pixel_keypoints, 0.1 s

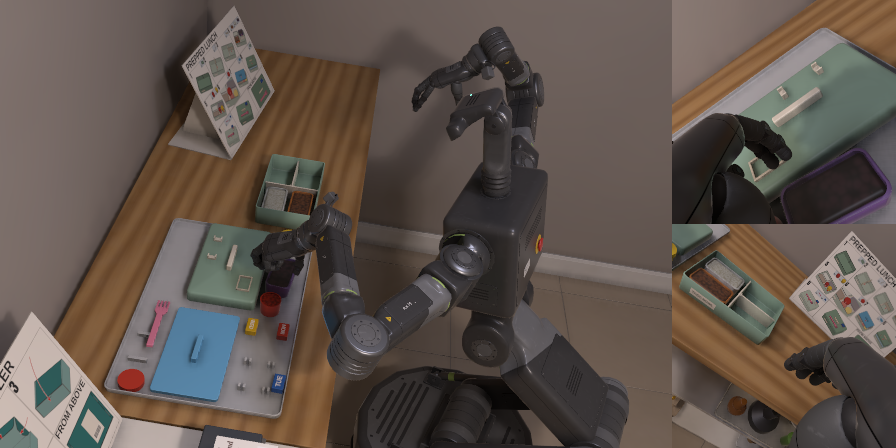R 266 -295 2087, -12 77 63, -99 -16 1, 96, tips 15 -12 123, 21 106 124, 4 106 125, -13 107 122, -28 104 102. L -129 97 1841, -9 67 74, 97 23 -8, 64, tips 15 -7 124, 24 -86 125, 7 -86 125, -10 -40 66, -21 -39 59. Base. Camera 1321, 12 -77 -62

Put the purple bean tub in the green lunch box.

R610268500t500500500 L446513500462571500424557501t500500500i500500500m500500500r500500500l500500500 B500500500
